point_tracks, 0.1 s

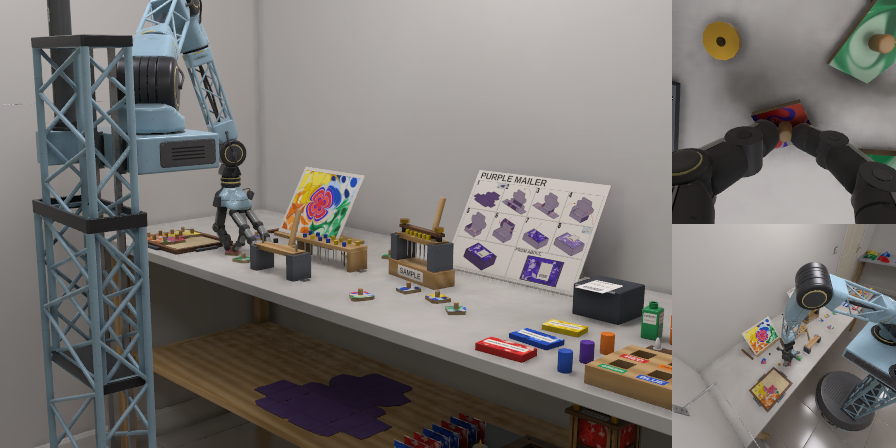R -315 60 2585, -1 98 19, 80 12 -58, 8, tips 0 -16 176, 30 124 157, 0 16 178, -30 123 158. Camera 583, 0 -98 -19
0: (230.1, 203.6, 2.562)
1: (227.4, 242.1, 2.593)
2: (234.3, 243.3, 2.577)
3: (0.000, -0.016, 0.176)
4: (0.030, 0.124, 0.157)
5: (0.000, 0.016, 0.178)
6: (-0.030, 0.123, 0.158)

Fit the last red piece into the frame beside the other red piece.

0: (230.0, 201.6, 2.562)
1: (228.3, 240.4, 2.590)
2: (233.2, 241.2, 2.578)
3: (0.000, -0.009, 0.173)
4: (0.030, 0.117, 0.163)
5: (0.000, 0.004, 0.174)
6: (-0.030, 0.115, 0.164)
